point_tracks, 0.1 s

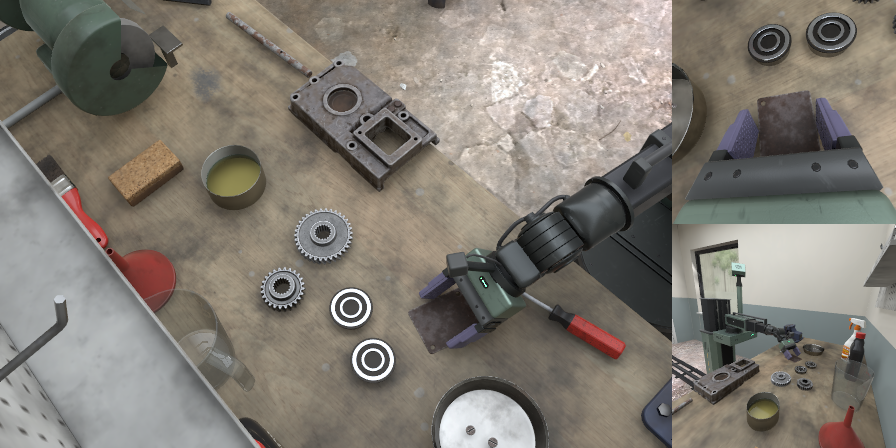R 159 133 926, -67 59 44, -41 -80 44, 72. Camera 919, -9 -45 -89
0: (510.5, 268.6, 0.873)
1: (460.4, 343.1, 0.905)
2: (429.4, 288.3, 0.946)

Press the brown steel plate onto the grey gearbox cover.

0: (512.9, 262.4, 0.854)
1: (459.9, 335.6, 0.888)
2: (431.6, 285.8, 0.925)
